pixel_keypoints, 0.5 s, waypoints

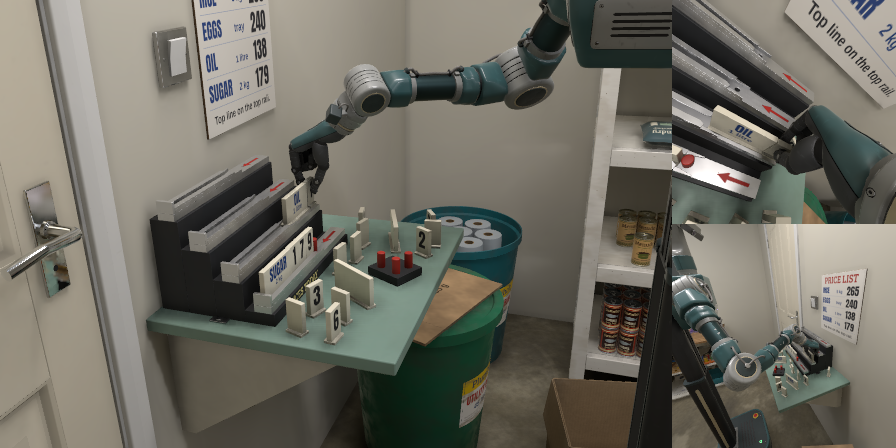R -54 -74 1284, -4 92 38, -91 -19 36, 0, tips 15 35 124, 17 54 125, 7 45 62, -10 42 56, -22 41 51. Base. Camera 1331, -4 -93 -37

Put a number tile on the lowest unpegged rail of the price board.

R461363461464458462455455462t501511496i502489496m500500500r501499500l500499500 B500500500
